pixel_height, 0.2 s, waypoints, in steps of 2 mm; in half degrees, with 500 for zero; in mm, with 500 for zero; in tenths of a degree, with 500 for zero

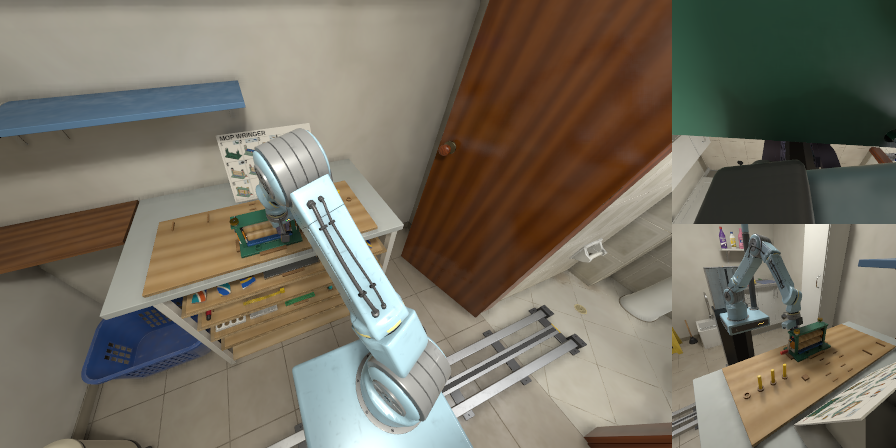R -202 598 552, -9 99 14, 81 -1 59, 21. Base. Camera 1544, 0 72 70, 100 0 0

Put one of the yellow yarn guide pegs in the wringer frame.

R278228477 B500500500
